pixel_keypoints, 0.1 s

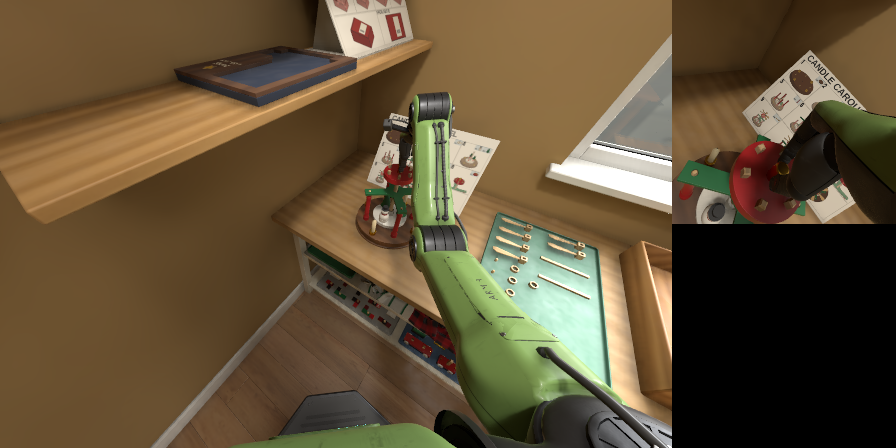R 200 -179 683, 0 69 73, 18 -72 67, 5, tips 15 33 125, 15 60 126, 7 44 65, -10 42 58. Base. Camera 642, 0 -68 -73

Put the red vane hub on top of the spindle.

R574354505564415509564411500t500509498i501491497m500500500r500499500 B500500500
